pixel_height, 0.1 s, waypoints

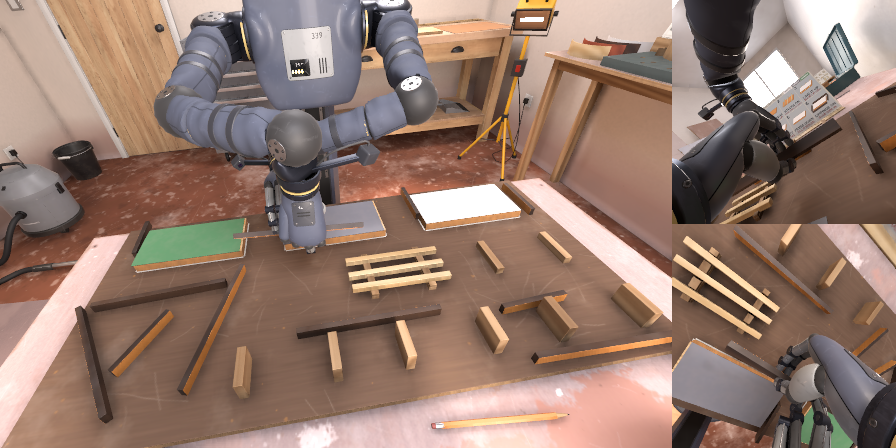R -66 373 451, -10 70 71, 3 72 -70, 5, tips 15 37 124, 23 57 125, 6 57 125, -9 41 57, -21 40 51. L -130 369 457, 10 71 -70, -10 71 70, 17, tips 15 -29 125, 25 -61 126, 7 -61 126, -10 -43 56, -22 -41 51. Base. Camera 482, -4 63 78, 100 6 0

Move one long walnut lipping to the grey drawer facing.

R313227110500500500495t502518493i498492497m499491495r499503499l500501499 L280226114500500500522t500510500i499487500m500487500r500503505l500501503 B500500500
